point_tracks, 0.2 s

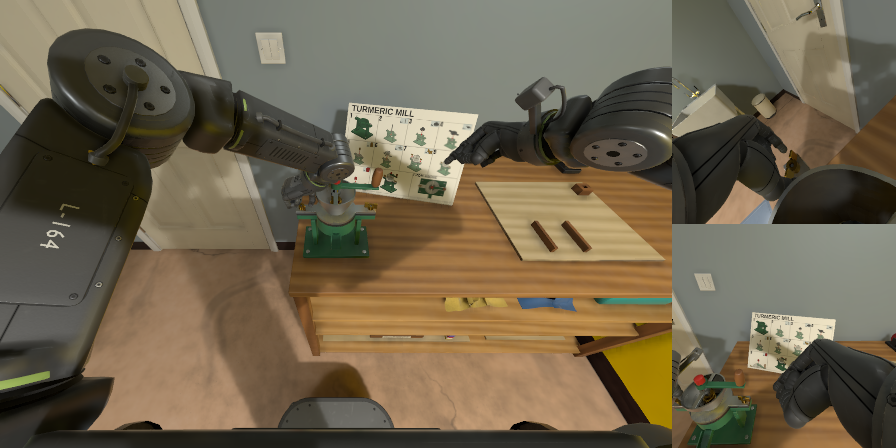R 200 -110 405, -60 35 72, 34 -70 62, 0, tips 18 37 67, 15 40 105, 5 37 62, -8 34 56, -19 33 50. L -91 -56 608, 3 53 85, 98 14 -12, 23, tips 13 -15 104, 12 -64 105, 5 -37 62, -9 -34 55, -18 -33 50. Base. Head 0 49. Camera 598, 0 -65 -76
0: (533.8, 111.8, 0.318)
1: (449.9, 162.9, 0.399)
2: (450.2, 156.7, 0.411)
3: (0.018, 0.037, 0.067)
4: (0.015, 0.040, 0.105)
5: (0.005, 0.037, 0.062)
6: (-0.008, 0.034, 0.056)
7: (-0.019, 0.033, 0.050)
10: (291.4, 168.1, 0.506)
11: (308.1, 202.7, 0.605)
12: (292.2, 200.5, 0.610)
13: (0.013, -0.015, 0.104)
14: (0.012, -0.064, 0.105)
15: (0.005, -0.037, 0.062)
16: (-0.009, -0.034, 0.055)
17: (-0.018, -0.033, 0.050)
base: (0.000, 0.000, 0.000)
head: (0.000, 0.850)

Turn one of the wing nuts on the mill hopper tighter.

0: (533.8, 111.8, 0.318)
1: (449.9, 163.0, 0.398)
2: (450.3, 156.7, 0.411)
4: (0.015, 0.039, 0.105)
7: (-0.019, 0.033, 0.051)
10: (292.0, 171.5, 0.511)
11: (307.1, 204.6, 0.612)
12: (293.9, 202.9, 0.616)
13: (0.013, -0.020, 0.104)
14: (0.012, -0.060, 0.105)
16: (-0.009, -0.033, 0.055)
17: (-0.017, -0.033, 0.050)
head: (0.002, 0.850)
